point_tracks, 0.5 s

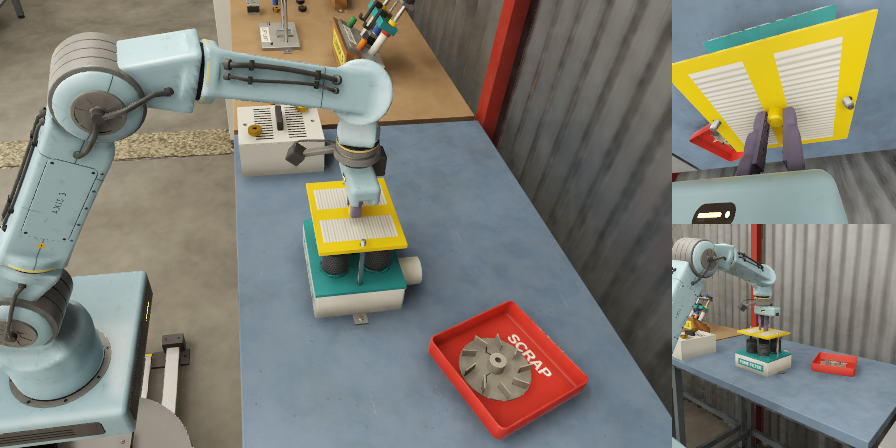R 28 -37 848, -4 73 68, -16 -68 72, 16. Base. Camera 715, 3 -73 -68
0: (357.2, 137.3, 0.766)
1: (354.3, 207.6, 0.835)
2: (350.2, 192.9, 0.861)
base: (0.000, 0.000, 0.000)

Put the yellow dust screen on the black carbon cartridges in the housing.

0: (356.8, 147.6, 0.777)
1: (353.0, 212.6, 0.852)
2: (350.8, 204.5, 0.867)
